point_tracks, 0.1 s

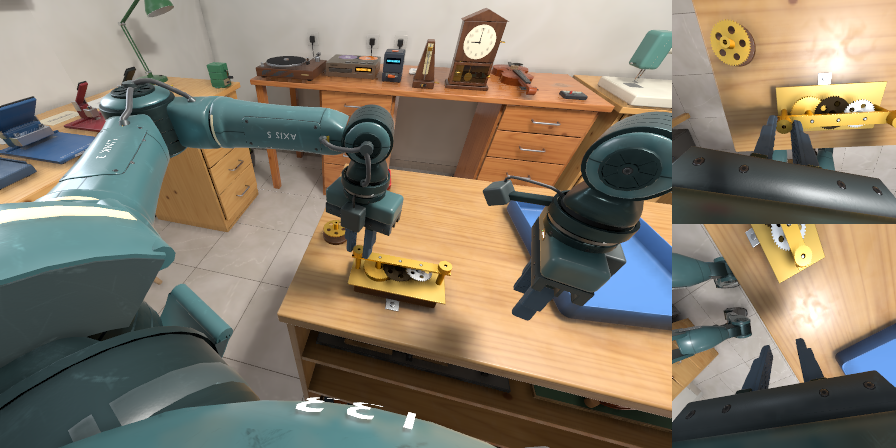R 254 99 369, 0 75 66, 48 -58 66, 34. L 42 42 490, -1 75 66, 86 34 -38, 21. Base. Head 38 42. Camera 445, 0 -75 -67
0: (575.5, 231.6, 0.289)
1: (523.1, 312.2, 0.351)
2: (524.0, 282.0, 0.386)
10: (363.4, 190.9, 0.410)
11: (368.8, 250.6, 0.482)
12: (348.4, 242.1, 0.497)
base: (0.000, 0.000, 0.000)
head: (0.661, 0.729)

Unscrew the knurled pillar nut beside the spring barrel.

0: (575.9, 231.4, 0.289)
1: (523.4, 312.1, 0.351)
2: (524.3, 281.9, 0.386)
10: (363.9, 190.8, 0.411)
11: (367.4, 246.6, 0.489)
12: (349.6, 245.9, 0.490)
head: (0.659, 0.729)
